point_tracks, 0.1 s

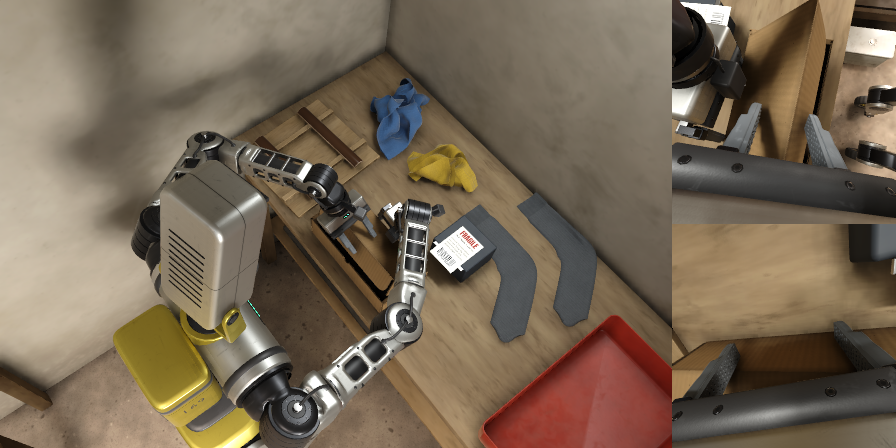R 153 31 1619, -13 25 96, 60 79 -13, 110. L 61 39 1507, 45 64 62, -77 63 -9, 52. Base. Camera 1493, 1 -47 -88
0: (405.6, 223.2, 1.504)
1: (379.1, 215.0, 1.627)
2: (409.8, 255.2, 1.611)
10: (338.0, 206.3, 1.432)
11: (349.1, 248.6, 1.504)
12: (372.1, 229.6, 1.510)
base: (0.000, 0.000, 0.000)

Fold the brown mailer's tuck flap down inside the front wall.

0: (405.4, 223.3, 1.504)
1: (378.8, 215.1, 1.627)
2: (409.5, 255.3, 1.611)
10: (331.9, 214.5, 1.446)
11: (348.1, 252.5, 1.523)
12: (369.7, 232.7, 1.520)
